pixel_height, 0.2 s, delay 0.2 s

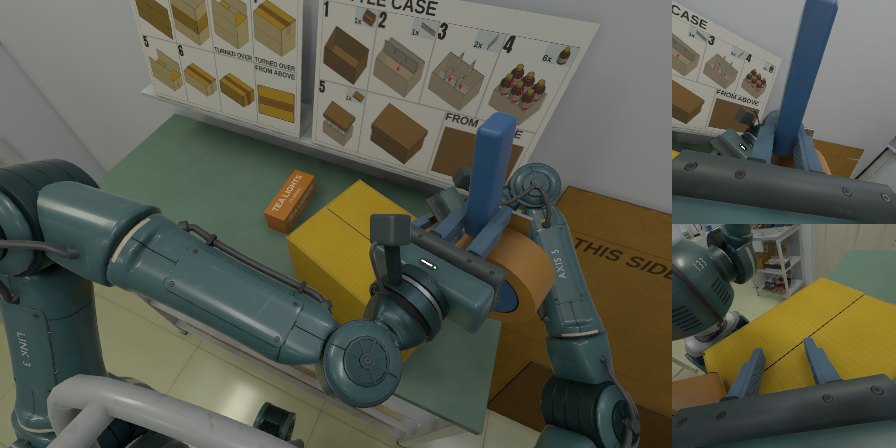R 100 472 269, -84 48 -25, -28 0 96, 50. L 156 292 217, 69 0 72, 71 -23 -67, 22. Base. Camera 679, -1 82 57, 100 1 0

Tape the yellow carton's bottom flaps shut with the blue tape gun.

R403251206500505498500 L479211381501499501487 B500500500
